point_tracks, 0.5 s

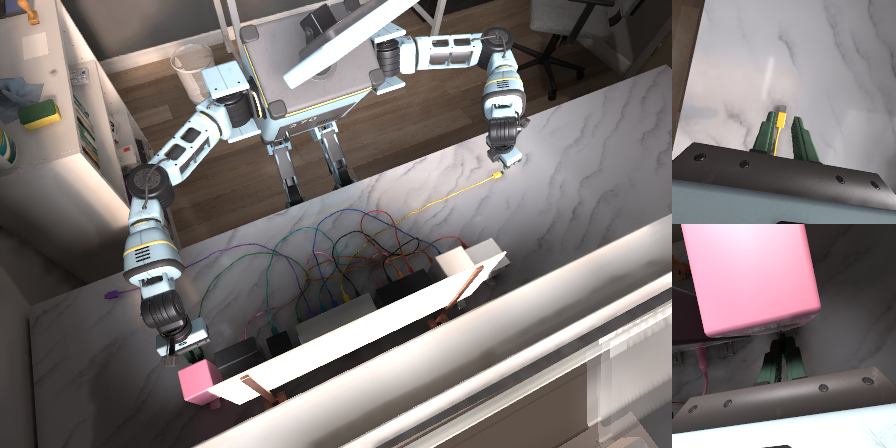R -346 347 985, 17 77 61, -91 37 -21, 8. L 543 -199 1260, 39 30 87, 41 79 -45, 23. Base. Camera 1069, 0 -50 -87
0: (178.5, 331.6, 0.911)
1: (203.7, 357.6, 0.988)
2: (192.7, 362.6, 0.982)
10: (502.2, 143.9, 1.155)
11: (506.8, 166.2, 1.250)
12: (498.8, 156.7, 1.269)
base: (0.000, 0.000, 0.000)

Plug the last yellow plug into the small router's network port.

0: (178.4, 331.3, 0.912)
1: (201.9, 359.0, 0.986)
2: (194.1, 362.4, 0.981)
10: (494.3, 156.9, 1.205)
11: (499.3, 177.3, 1.300)
12: (491.6, 168.0, 1.319)
